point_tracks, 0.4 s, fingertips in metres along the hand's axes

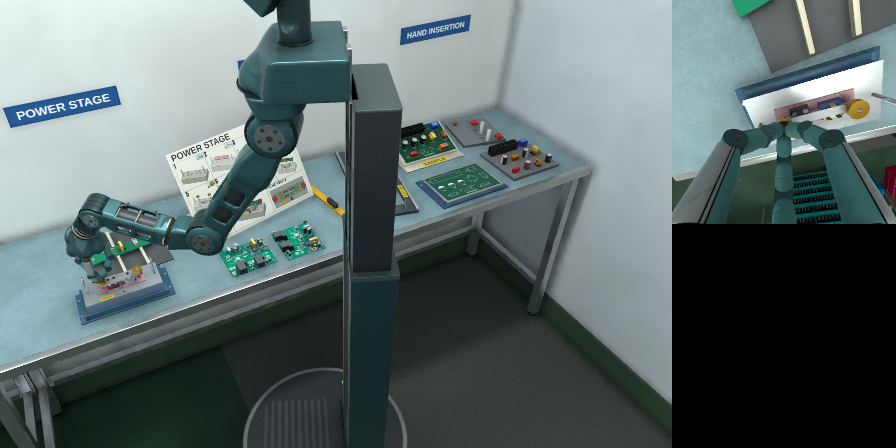R -625 134 1518, 1 78 63, 95 20 -26, 4, tips 0 -10 153, 9 5 152, -9 5 152. Base. Camera 1145, -1 -78 -62
0: (84.3, 239.3, 1.442)
1: (93.3, 272.9, 1.521)
2: (101.0, 275.0, 1.515)
3 thumb: (0.000, -0.010, 0.153)
4 index: (0.009, 0.005, 0.152)
5 middle: (-0.009, 0.005, 0.152)
base: (0.000, 0.000, 0.000)

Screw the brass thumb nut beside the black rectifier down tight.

0: (84.7, 239.1, 1.443)
1: (90.5, 271.9, 1.524)
2: (104.6, 275.6, 1.513)
3 thumb: (0.000, -0.022, 0.153)
4 index: (0.019, 0.011, 0.152)
5 middle: (-0.019, 0.011, 0.152)
